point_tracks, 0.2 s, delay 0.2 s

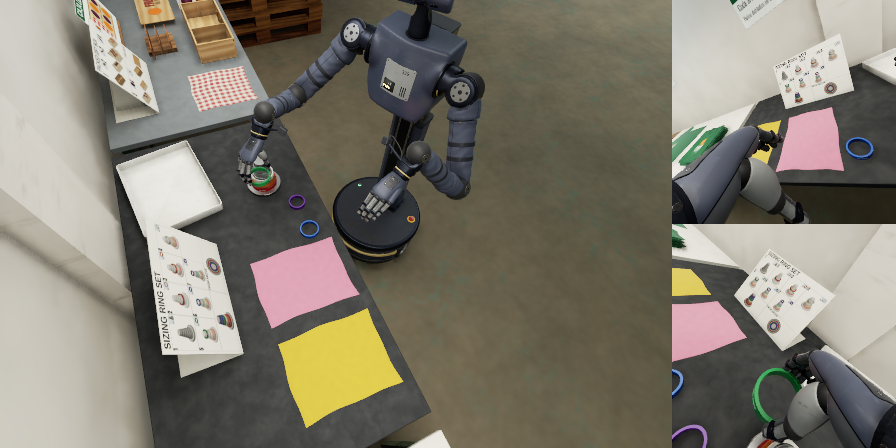R -282 -180 1254, 8 66 75, -64 61 -47, 75, tips 15 3 125, 21 93 126, 4 93 125, -13 89 122, -27 90 109. L 116 -65 1129, -29 52 80, 62 -53 57, 96, tips 15 12 123, 21 -106 124, 4 -106 125, -13 -107 122, -28 -104 102. Base. Camera 1159, 5 -53 -85
0: (249.0, 146.5, 1.164)
1: (267.4, 166.8, 1.276)
2: (247.9, 180.9, 1.231)
3: (0.015, 0.003, 0.125)
4: (0.021, 0.093, 0.126)
5: (0.004, 0.093, 0.125)
6: (-0.013, 0.089, 0.122)
7: (-0.027, 0.090, 0.109)
10: (385.2, 180.6, 1.033)
11: (380.0, 194.8, 1.162)
12: (360.1, 212.4, 1.096)
13: (0.015, 0.012, 0.123)
14: (0.021, -0.106, 0.124)
15: (0.004, -0.106, 0.125)
16: (-0.013, -0.107, 0.122)
17: (-0.028, -0.104, 0.102)
base: (0.000, 0.000, 0.000)

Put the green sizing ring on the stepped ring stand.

0: (248.7, 127.8, 1.205)
1: (265.3, 149.9, 1.313)
2: (249.4, 161.0, 1.276)
3: (0.016, 0.017, 0.125)
4: (0.020, 0.083, 0.127)
5: (0.004, 0.088, 0.125)
6: (-0.013, 0.090, 0.122)
7: (-0.028, 0.091, 0.109)
10: (385.2, 180.5, 1.033)
11: (380.0, 194.8, 1.162)
12: (360.1, 212.4, 1.096)
